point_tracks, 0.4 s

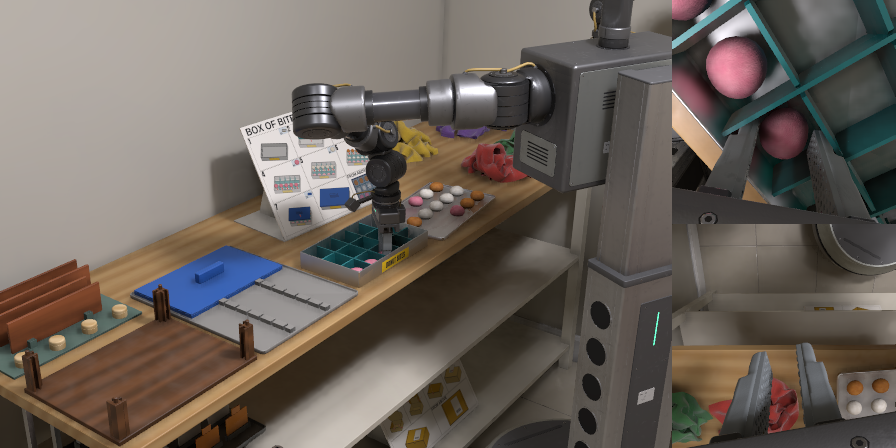R 683 -349 2440, 0 91 41, -42 37 -83, 20. L 115 64 2224, 0 91 40, -13 -40 91, 37. Camera 991, -1 -91 -41
0: (603.9, 42.4, 2.391)
1: (599.9, 86.3, 2.457)
2: (597.0, 90.2, 2.424)
10: (384.6, 203.4, 2.176)
11: (381.7, 245.2, 2.250)
12: (385.9, 255.5, 2.198)

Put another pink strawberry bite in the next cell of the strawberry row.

10: (388.7, 181.0, 2.188)
11: (385.6, 223.3, 2.263)
12: (389.8, 233.1, 2.211)
